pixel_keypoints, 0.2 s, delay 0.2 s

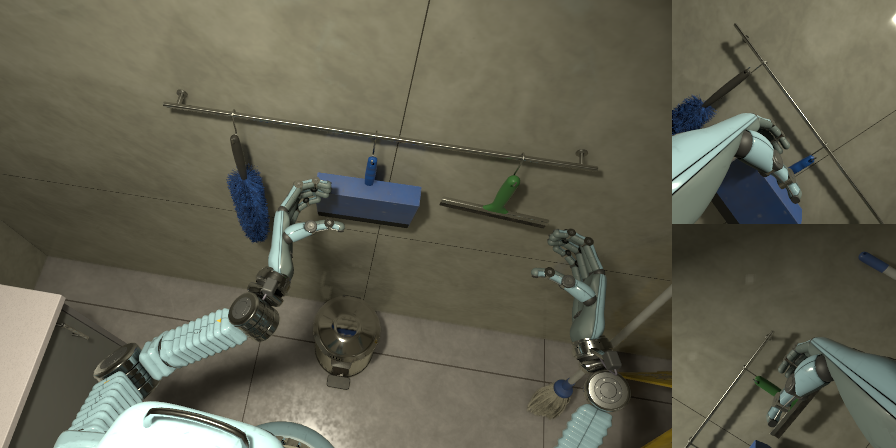R 388 58 992, -84 -52 17, 54 -76 36, 70, tips 16 46 128, 24 132 128, 7 132 127, -11 133 123, -28 136 106. L -12 -31 1026, 96 -26 8, 27 87 -41, 70, tips 16 -46 128, 25 -132 127, 6 -133 127, -12 -133 122, -28 -135 106. Camera 2118, 2 -41 -91

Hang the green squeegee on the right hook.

R773603497702582496723520498t500499500i500500500m500500500r500500500l500500500 L423517486492526484480459487t500500499i500501500m500500500r500500501l500500500
